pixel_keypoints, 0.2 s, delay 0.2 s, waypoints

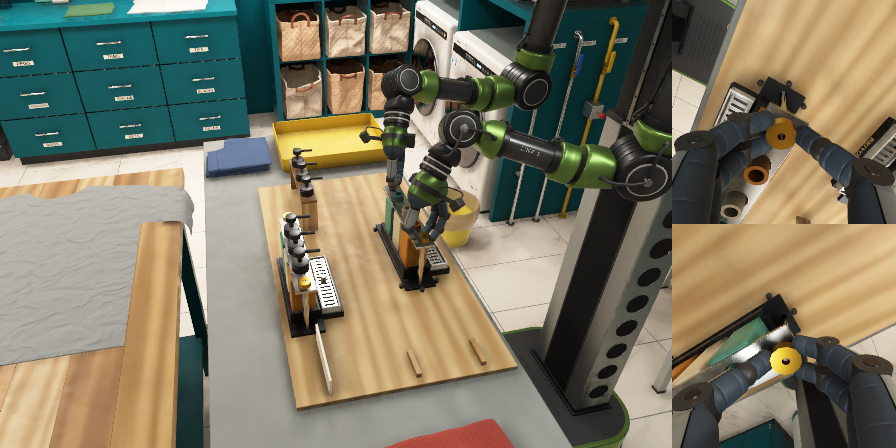R 140 -102 1301, 3 80 60, 23 -59 78, 14, tips 0 -16 144, 12 15 145, -12 14 145. L 185 24 1122, 2 81 59, -81 36 -47, 16, tips 0 17 145, 12 -17 146, -12 -16 146. Base. Camera 835, -1 -81 -59

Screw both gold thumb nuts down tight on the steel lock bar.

R558369501553437506559433493t500503499i500498500m500499500 L591442499581515506591515492t500499499i500500499m500500500 B500500500
